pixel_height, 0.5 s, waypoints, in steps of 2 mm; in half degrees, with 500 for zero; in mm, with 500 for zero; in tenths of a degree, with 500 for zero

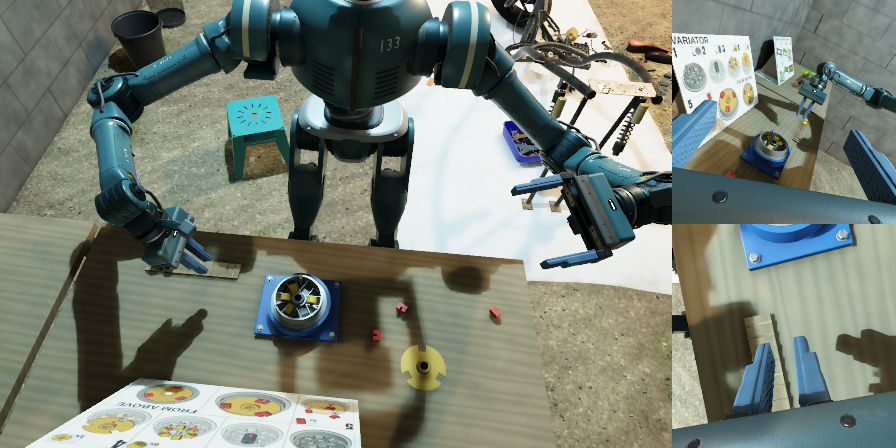R -252 755 406, 43 90 -4, -10 0 -100, 18. L 308 517 348, -98 7 -19, -20 -18 96, 110. Base. Camera 1703, 2 83 56, 100 -2 0

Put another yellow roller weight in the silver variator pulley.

R141247469499501485500 L534224593
